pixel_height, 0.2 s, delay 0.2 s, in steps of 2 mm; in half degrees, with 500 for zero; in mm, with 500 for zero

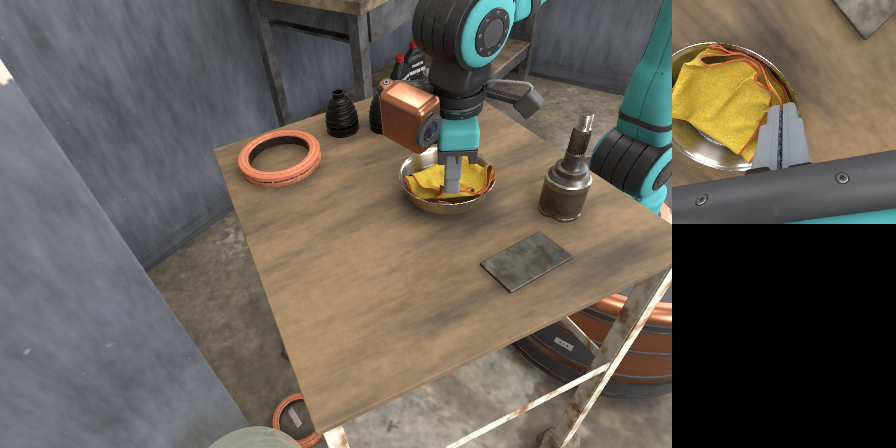R 114 411 493, 0 100 0, -13 0 -99, 1. Camera 1297, -9 69 72, 99 13 0

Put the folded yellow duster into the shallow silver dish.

R447181443500506500499
